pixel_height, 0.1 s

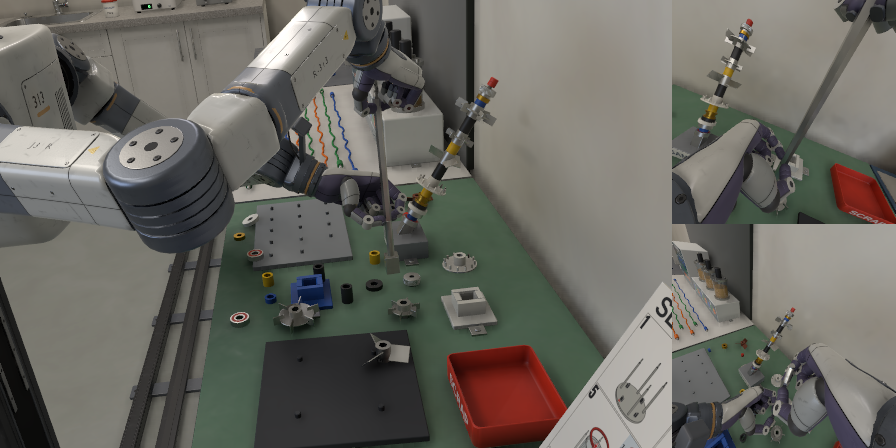R 37 285 955, -22 91 34, 83 -2 56, 0, tips 18 35 106, 19 56 108, 7 45 62, -10 43 56, -22 41 51. L 47 462 945, 48 55 -68, -82 2 -57, 2, tips 17 -34 106, 19 -57 107, 7 -45 62, -10 -43 56, -22 -42 51. Camera 612, -4 43 90, 100 9 0

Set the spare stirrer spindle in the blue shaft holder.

R346113327498500499499t501508496i502492495m500500500r500499500l501500500 L362222151498500499498t502492496i501507496m500500500r500500500l501500501
